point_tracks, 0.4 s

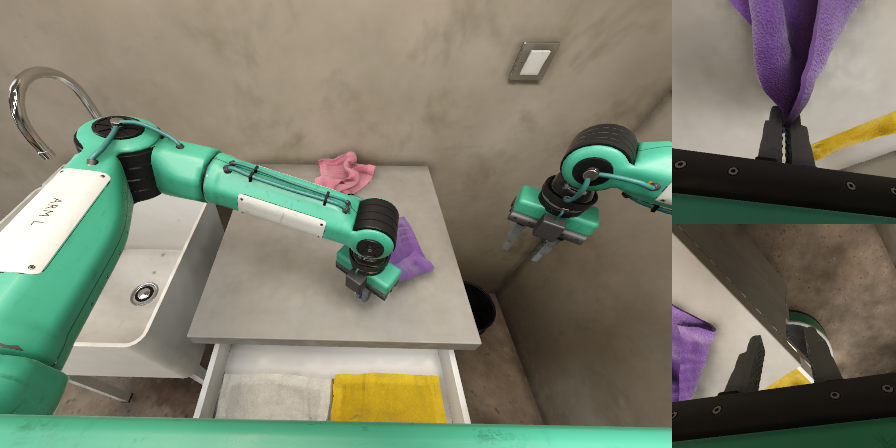R 356 47 545, 0 66 75, 86 38 -34, 40. L 56 144 589, -1 66 75, 77 48 -42, 4. Base. Camera 1459, 0 -66 -75
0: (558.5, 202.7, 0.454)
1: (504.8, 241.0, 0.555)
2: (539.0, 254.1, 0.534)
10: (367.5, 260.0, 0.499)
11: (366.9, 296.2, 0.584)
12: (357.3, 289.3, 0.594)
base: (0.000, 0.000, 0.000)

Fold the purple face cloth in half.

0: (550.1, 204.0, 0.455)
1: (498.1, 241.7, 0.556)
2: (531.8, 255.7, 0.534)
10: (359.4, 255.8, 0.493)
11: (358.9, 292.7, 0.579)
12: (351.5, 286.6, 0.588)
